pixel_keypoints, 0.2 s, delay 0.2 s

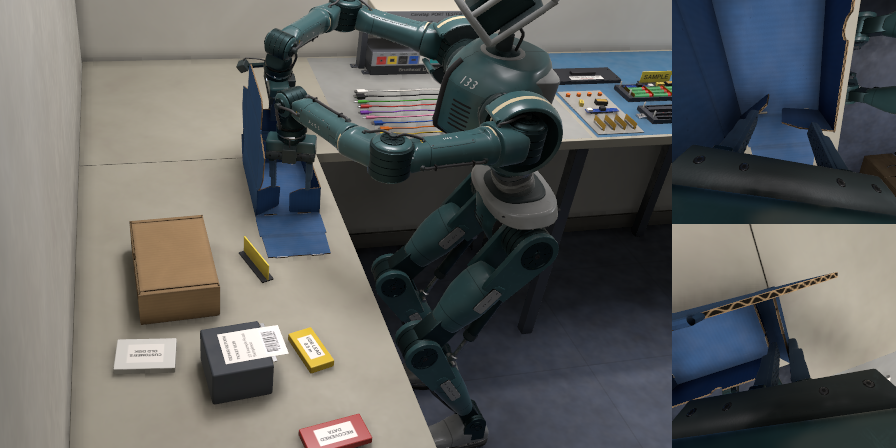R -159 -282 2027, -14 67 73, -19 -74 64, 14. L -106 -97 1875, -5 82 57, 100 8 -4, 69. Base. Camera 1105, 8 -81 -58

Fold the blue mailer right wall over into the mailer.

R433241536433312520431306520 L454383507475451507435448508 B500500500
